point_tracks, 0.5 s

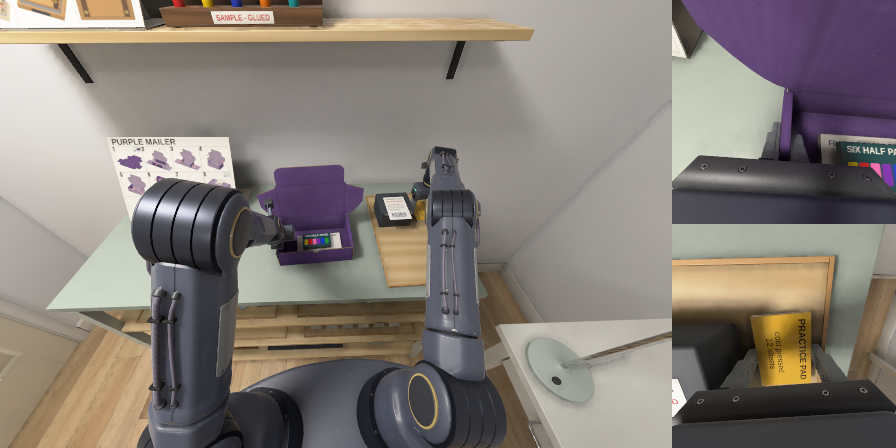R 336 -57 876, 0 68 74, 99 -11 10, 73. L -188 43 782, -6 12 99, 100 -7 7, 9. Base. Camera 1471, 0 -68 -74
0: (430.6, 183.7, 0.788)
1: (409.5, 209.6, 0.872)
2: (432.2, 207.2, 0.881)
10: (273.8, 232.5, 0.663)
11: (285.4, 234.9, 0.783)
12: (277.0, 235.5, 0.781)
base: (0.000, 0.000, 0.000)

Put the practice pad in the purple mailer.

0: (434.9, 168.0, 0.694)
1: (411.5, 193.9, 0.796)
2: (436.0, 190.2, 0.799)
10: (274.3, 233.3, 0.665)
11: (285.3, 235.4, 0.785)
12: (277.7, 236.0, 0.783)
